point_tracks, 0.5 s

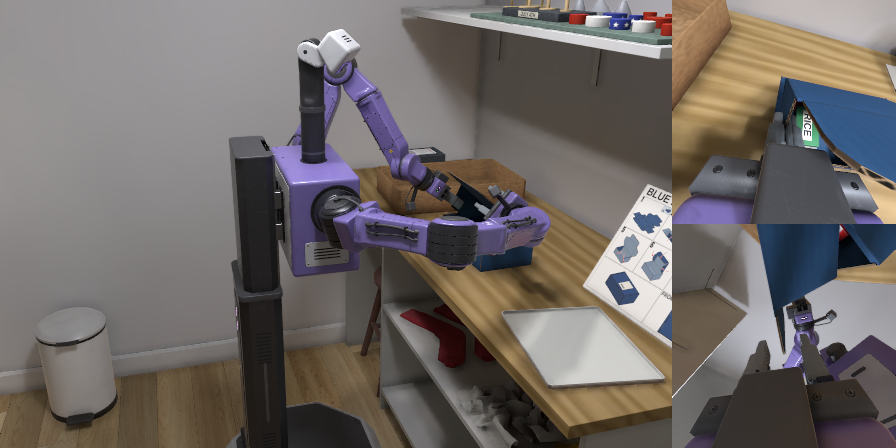R 394 -64 1712, -27 -34 90, -62 78 11, 44. L 361 -63 1957, 78 47 41, 28 32 -90, 6. Base. Camera 778, -1 -93 -37
0: (509.9, 213.5, 1.604)
1: (494.4, 188.8, 1.709)
2: (478.6, 208.2, 1.716)
10: (427.1, 181.6, 1.907)
11: (458.2, 203.1, 1.945)
12: (454.3, 200.5, 1.968)
base: (0.000, 0.000, 0.000)

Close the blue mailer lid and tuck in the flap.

0: (506.0, 211.0, 1.625)
1: (490.4, 186.7, 1.729)
2: (475.1, 206.1, 1.736)
10: (427.3, 181.7, 1.908)
11: (457.9, 202.9, 1.948)
12: (454.9, 200.9, 1.966)
